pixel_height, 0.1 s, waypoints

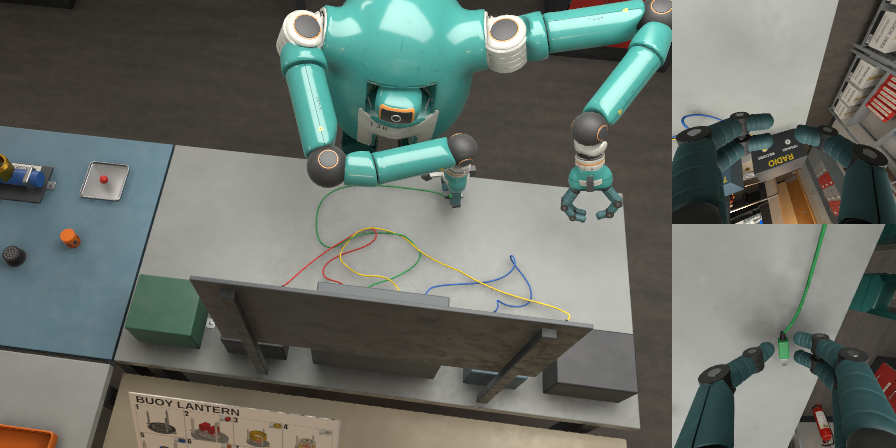R 287 1436 796, 7 99 9, -11 -8 99, 20, tips 0 -19 145, 12 18 146, -12 18 146. L 584 1328 667, 23 84 -48, 92 -34 -16, 20, tips 0 19 130, 12 -18 131, -12 -18 131. Base. Camera 1469, -1 90 44, 100 1 0

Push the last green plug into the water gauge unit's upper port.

R451193024500500500501t500499500i500500500m500500500 L590218140500500500501t500501500i500499500m500499500 B500500500
